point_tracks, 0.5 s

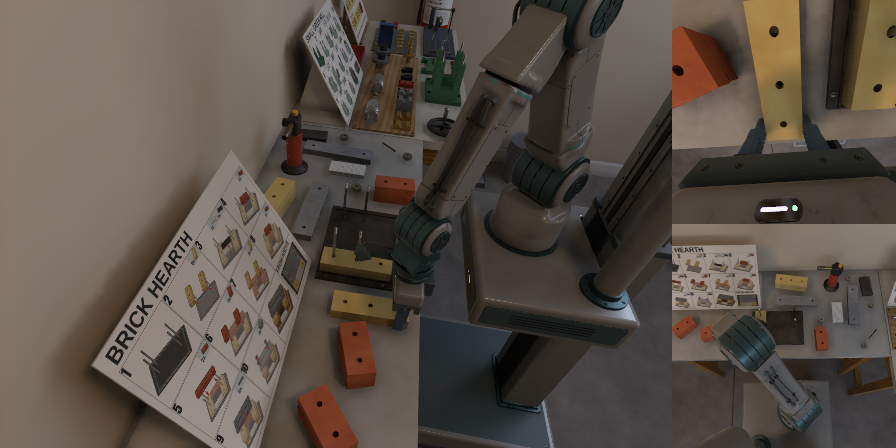R 122 169 805, -6 73 68, 14 -67 73, 49. Base. Camera 683, 6 -73 -68
0: (409.8, 270.1, 0.723)
1: (397.8, 325.7, 0.780)
2: (399.0, 296.5, 0.830)
base: (0.000, 0.000, 0.000)

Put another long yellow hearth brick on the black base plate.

0: (419.2, 225.6, 0.668)
1: (405.4, 286.7, 0.728)
2: (406.1, 262.0, 0.771)
